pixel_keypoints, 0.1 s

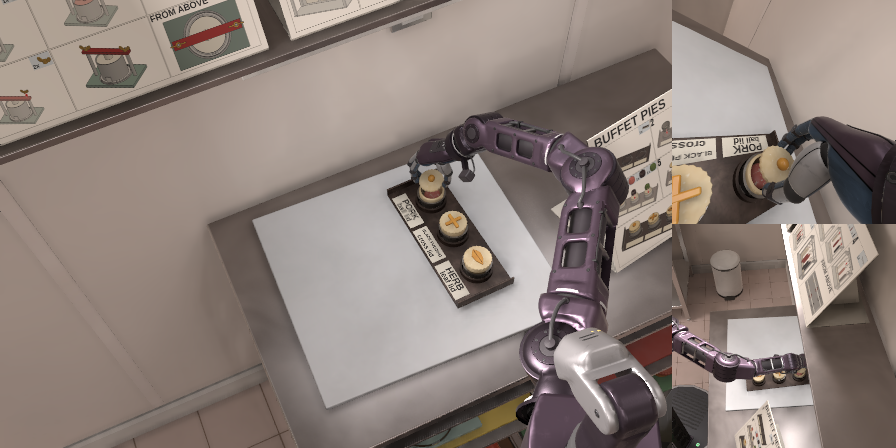R 196 -91 1593, 9 55 83, -92 -28 29, 45, tips 12 11 105, 20 68 106, 5 68 105, -9 35 49, -18 34 45. Base. Camera 1374, -9 -56 -83

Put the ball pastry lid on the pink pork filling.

R595385507606445507583435505t500505500i500498500m500497499r500500500l500500500 B500500500
